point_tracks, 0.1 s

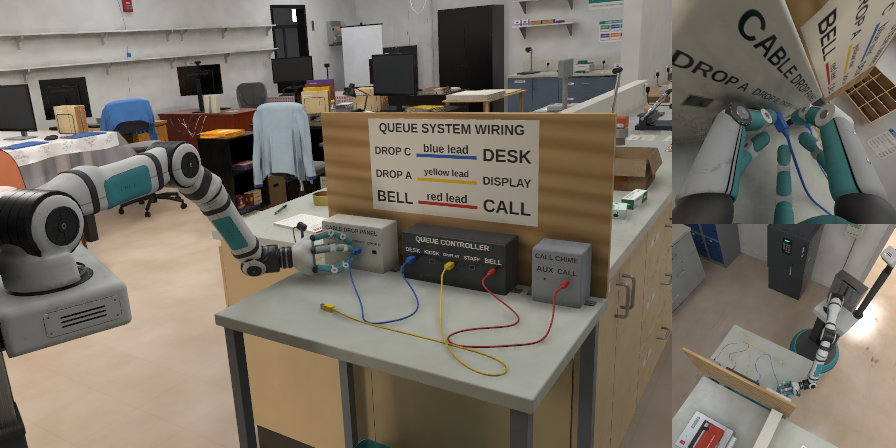R 31 76 1706, 100 -8 4, 7 32 -95, 39, tips 0 -27 147, 26 -8 146, 16 22 147, -17 23 147, -25 -9 147. Base. Camera 1467, -7 -96 -28
0: (302.0, 255.1, 1.700)
1: (345.5, 247.4, 1.734)
2: (347.4, 255.3, 1.677)
3: (0.000, -0.027, 0.147)
4: (0.026, -0.008, 0.146)
5: (0.016, 0.022, 0.147)
6: (-0.017, 0.023, 0.147)
7: (-0.025, -0.009, 0.147)
base: (0.000, 0.000, 0.000)

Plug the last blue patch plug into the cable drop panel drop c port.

0: (296.3, 255.8, 1.696)
1: (340.0, 248.1, 1.729)
2: (341.7, 256.0, 1.674)
3: (0.000, -0.028, 0.147)
6: (-0.017, 0.022, 0.147)
7: (-0.028, -0.009, 0.147)
